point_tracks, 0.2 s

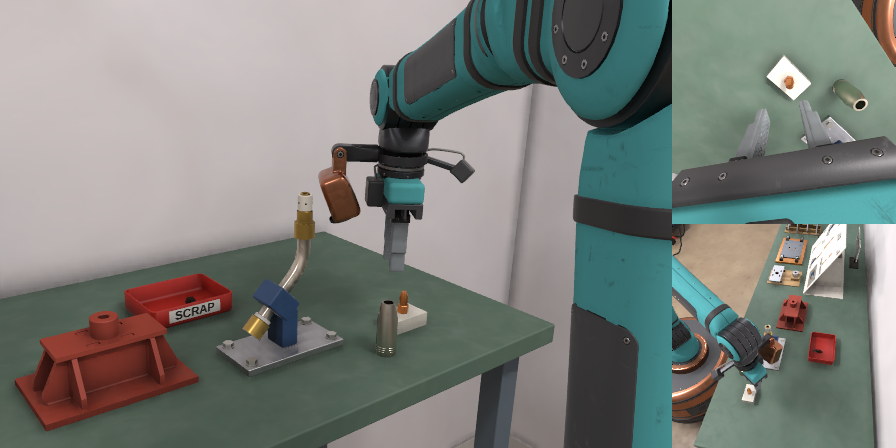R 82 47 975, -5 95 30, 8 31 -95, 38. Camera 1222, 3 -96 -29
0: (399.4, 173.5, 0.938)
1: (389.5, 249.1, 1.002)
2: (396.1, 263.3, 0.947)

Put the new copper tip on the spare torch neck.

0: (410.2, 186.1, 0.936)
1: (399.2, 261.5, 0.999)
2: (409.5, 276.6, 0.942)
